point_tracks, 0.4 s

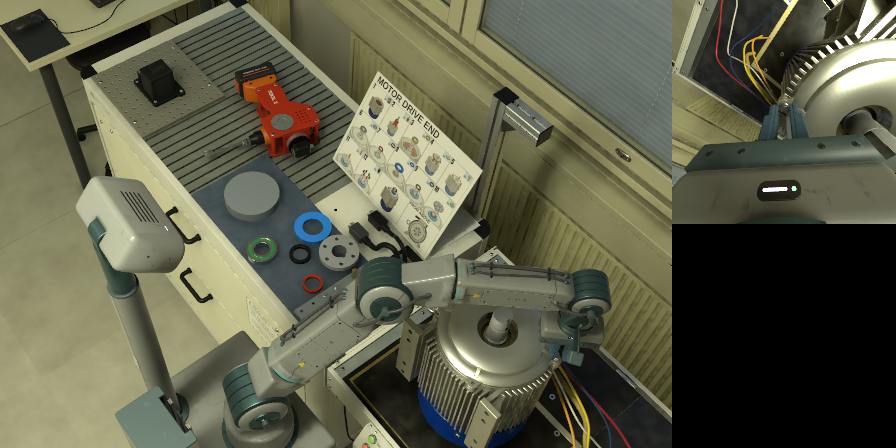R 437 253 1613, -1 59 80, -99 -11 7, 15. Base. Camera 1798, 2 -59 -81
0: (573.3, 321.9, 1.517)
1: (567.4, 353.5, 1.612)
2: (549.1, 351.3, 1.614)
base: (0.000, 0.000, 0.000)

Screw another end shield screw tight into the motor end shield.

0: (573.2, 323.5, 1.517)
1: (562.9, 348.1, 1.621)
2: (552.5, 359.8, 1.605)
